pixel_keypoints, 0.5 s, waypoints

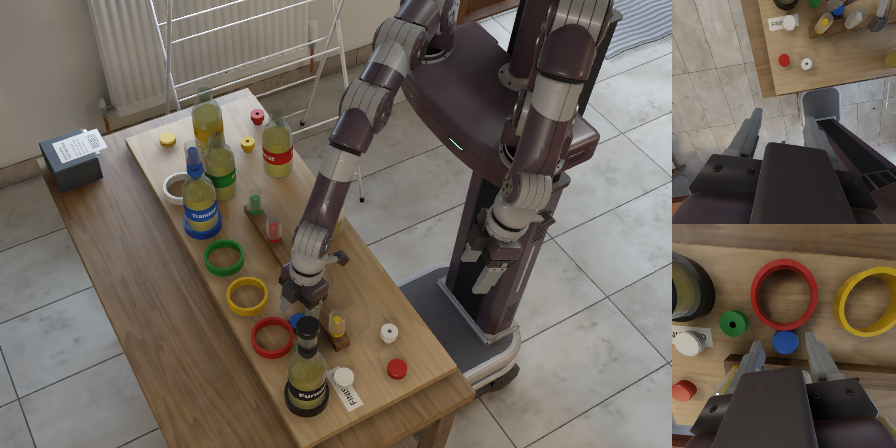R -80 190 1667, -16 72 68, -70 -56 43, 60. L 252 85 1425, -24 64 73, -17 -77 62, 60. Base. Camera 1478, 4 -64 -77

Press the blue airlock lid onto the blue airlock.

R469575501474650501449617501 L664506500 B500500500
